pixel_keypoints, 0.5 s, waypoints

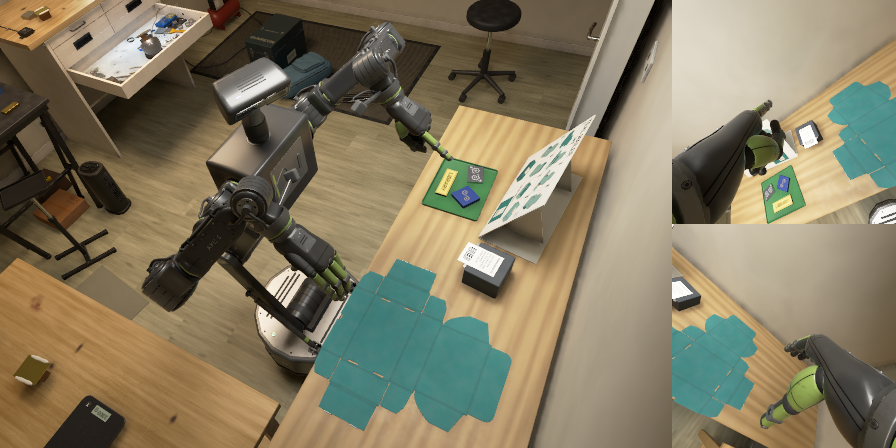R -32 104 925, 8 66 74, 89 28 -35, 96, tips 15 -12 123, 21 106 124, 4 106 125, -13 107 122, -28 104 102. L 180 -176 1112, 10 60 79, -87 -32 36, 0, tips 28 -83 88, 27 -145 95, 5 -35 69, -8 -27 70, -16 -31 93. Base. Camera 2138, -11 -60 -79

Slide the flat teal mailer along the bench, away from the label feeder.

R506526529486576518537598521 L575331500570388500577391500t500500500i500499498m500496495r499494493l504502493 B500500500
